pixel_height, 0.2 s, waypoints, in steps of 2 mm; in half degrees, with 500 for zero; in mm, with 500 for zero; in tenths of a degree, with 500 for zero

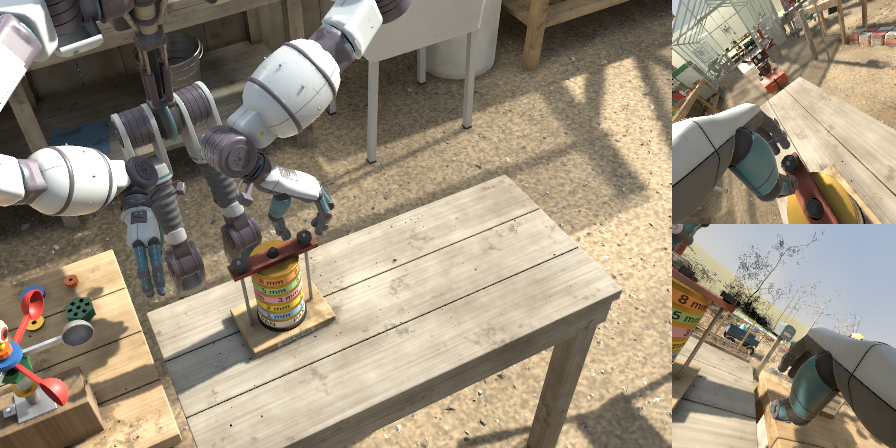R -438 1156 990, 12 80 -59, 16 -61 -78, 50, tips 21 23 153, 33 93 155, 9 93 154. L -123 1057 1042, 0 100 -2, -94 -1 -33, 47, tips 21 -24 153, 34 -91 154, 9 -92 154. Base. Camera 2088, -4 71 70, 100 5 0

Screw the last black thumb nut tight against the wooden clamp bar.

R156283466500500500501t500500501m500500500 L302230512500500500489t500492500i500507500m500506500 B500500500
